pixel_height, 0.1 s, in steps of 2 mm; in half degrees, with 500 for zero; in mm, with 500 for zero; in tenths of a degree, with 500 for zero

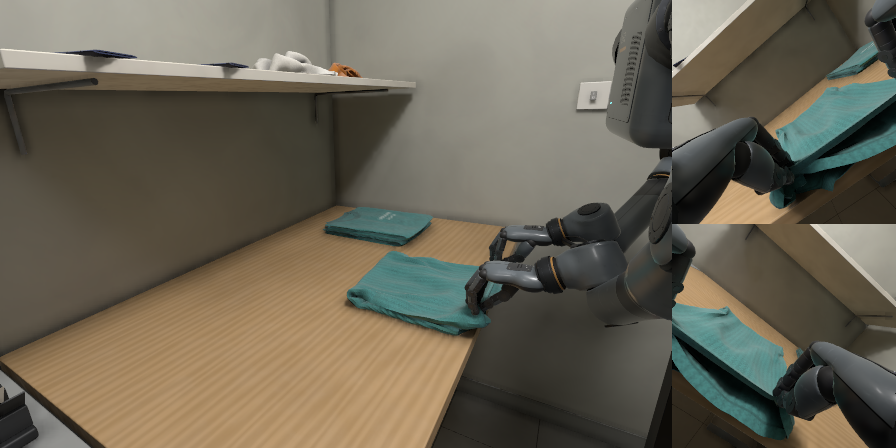R 387 387 842, -37 90 23, -76 -43 49, 0, tips 14 42 123, 24 48 124, 6 51 126, -13 47 121. L 278 393 667, -36 90 23, 76 43 -48, 0, tips 15 -40 124, 24 -54 126, 6 -54 126, -13 -48 121. Base. Camera 1251, -1 31 95, 100 3 0

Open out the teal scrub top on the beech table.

R497258438500500500500t509538478i498477487m500485492r499500500 L479297435500500500500t508459476i498528486m500514492r499500500 B500500500
